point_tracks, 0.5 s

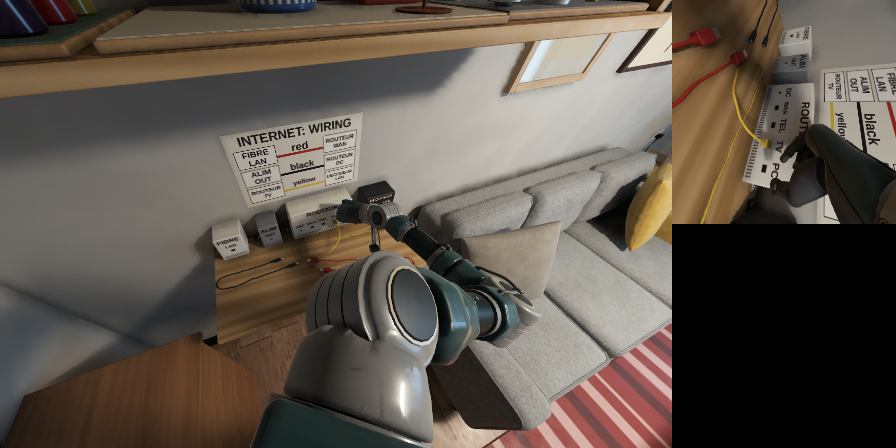R 44 -28 826, 5 -5 100, -99 -10 4, 14, tips 15 27 125, 15 68 126, 7 43 73, -10 41 65, -22 39 59. Base. Head -75 48. Camera 690, 0 -67 -74
0: (347.2, 216.0, 0.706)
1: (351.6, 215.9, 0.825)
2: (342.5, 215.0, 0.827)
3: (0.015, 0.027, 0.125)
4: (0.015, 0.068, 0.126)
5: (0.007, 0.043, 0.073)
6: (-0.010, 0.041, 0.065)
7: (-0.022, 0.039, 0.059)
base: (0.000, 0.000, 0.000)
head: (-1.309, 0.836)

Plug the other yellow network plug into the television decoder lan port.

0: (342.7, 214.7, 0.725)
1: (359.2, 219.7, 0.826)
2: (351.8, 215.5, 0.840)
4: (0.015, 0.067, 0.126)
5: (0.006, 0.043, 0.074)
7: (-0.021, 0.039, 0.059)
